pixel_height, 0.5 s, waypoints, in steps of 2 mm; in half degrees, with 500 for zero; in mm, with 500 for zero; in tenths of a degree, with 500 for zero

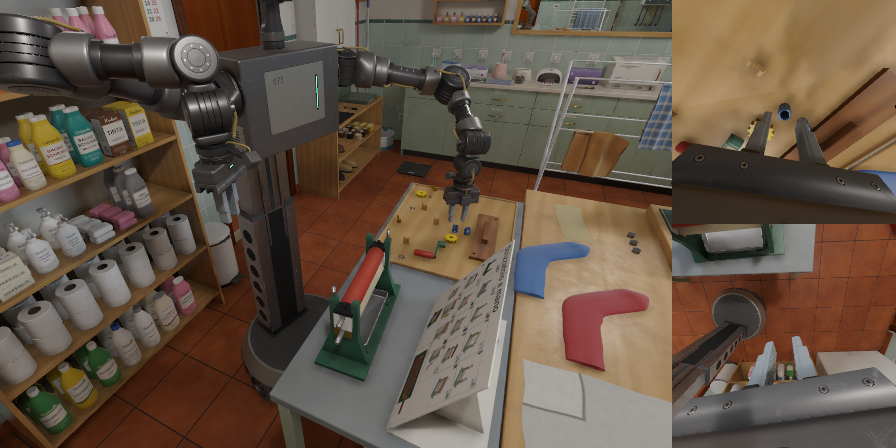R -230 383 630, 0 100 0, -25 0 -97, 24. L 421 708 1092, 0 100 0, 100 0 7, 34. Base. Camera 1614, -1 55 83, 100 3 0

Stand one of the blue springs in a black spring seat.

R229212615500500500500 L455226435501500500496
